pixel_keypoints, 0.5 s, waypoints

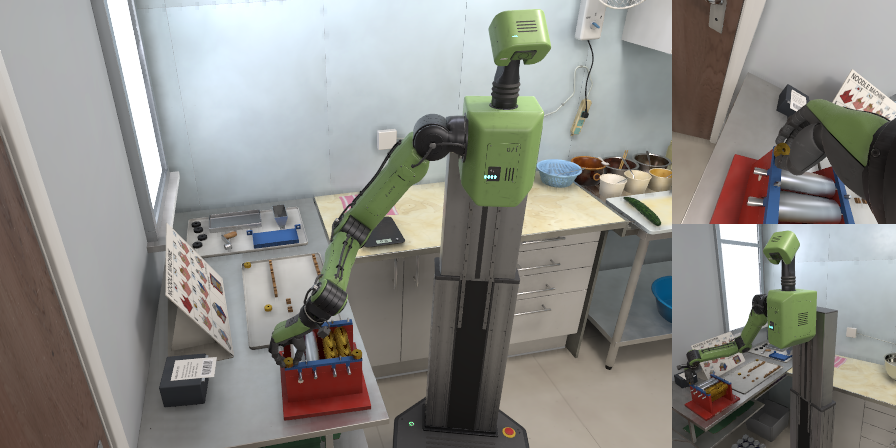R -118 346 1380, 2 87 49, -99 -4 11, 15, tips 13 32 124, 24 61 125, 7 64 125, -10 43 56. Base. Camera 1973, -3 -87 -49

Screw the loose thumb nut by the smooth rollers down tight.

R448646503455704499449701503t507531487i497487495m499482492r500500500 B500500500
